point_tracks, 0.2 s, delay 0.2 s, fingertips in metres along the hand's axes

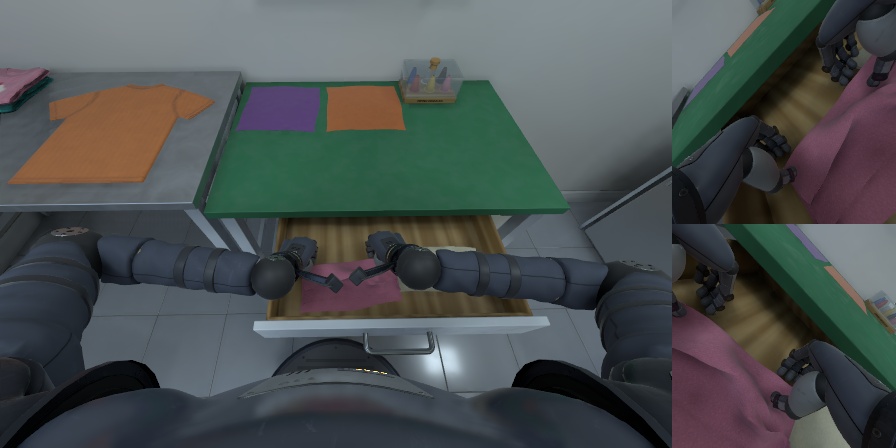R 101 95 648, 0 53 85, -24 -83 51, 26, tips 15 26 124, 21 66 125, 4 67 125, -12 67 121, -27 70 110. L -70 107 641, 0 52 85, -20 83 -51, 22, tips 15 -28 124, 21 -65 125, 4 -66 126, -12 -66 122, -27 -69 109. Base. Head 0 57. Camera 1265, 0 -54 -84
0: (381.7, 237.5, 0.546)
1: (376.9, 267.7, 0.636)
2: (371.4, 251.7, 0.660)
3 thumb: (0.015, 0.026, 0.124)
4 index: (0.021, 0.066, 0.125)
5 middle: (0.004, 0.067, 0.125)
6 ring: (-0.012, 0.067, 0.121)
7 little: (-0.027, 0.070, 0.110)
10: (302.6, 243.6, 0.539)
11: (305.6, 272.6, 0.630)
12: (309.8, 257.4, 0.652)
13 thumb: (0.015, -0.028, 0.124)
14 index: (0.021, -0.065, 0.125)
15 middle: (0.004, -0.066, 0.126)
16 ring: (-0.012, -0.066, 0.122)
17 little: (-0.027, -0.069, 0.109)
base: (0.000, 0.000, 0.000)
head: (-0.002, 1.002)

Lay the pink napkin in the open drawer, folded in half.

0: (381.5, 237.9, 0.548)
1: (376.8, 268.0, 0.638)
2: (371.3, 252.1, 0.662)
6 ring: (-0.013, 0.067, 0.122)
10: (302.8, 244.5, 0.542)
11: (305.7, 273.3, 0.634)
12: (310.0, 258.0, 0.656)
14 index: (0.021, -0.066, 0.125)
17 little: (-0.027, -0.068, 0.109)
